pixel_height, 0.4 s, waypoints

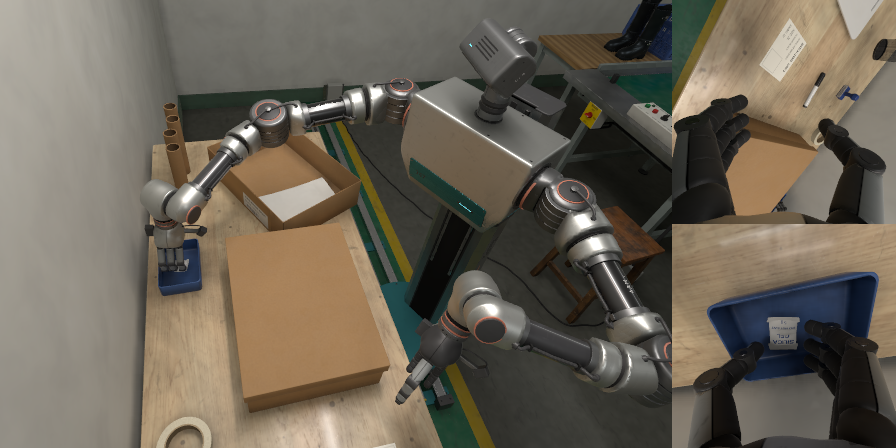R -369 972 736, -4 100 0, 14 0 -99, 46, tips 0 -33 145, 23 32 147, 0 31 147, -23 31 147. L 225 819 335, -35 87 -34, -56 -49 -66, 82, tips 0 51 145, 23 -49 147, 0 -49 147, -23 -49 147. Base. Camera 1022, 6 73 68, 100 -9 0

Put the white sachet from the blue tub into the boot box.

R175257047500501500501t500499500i500500500m500501500r500501500 L411383204500500500499t500500500i500500500m500500500r500499500 B500500500
